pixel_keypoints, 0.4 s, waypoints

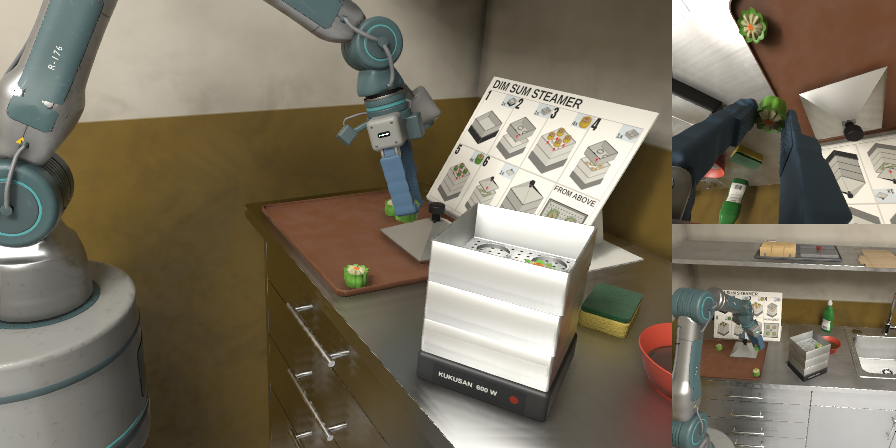R 119 -35 952, 27 92 28, 28 -35 89, 33. Camera 446, 2 -93 -37

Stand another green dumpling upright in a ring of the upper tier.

R582302421600429420606415419
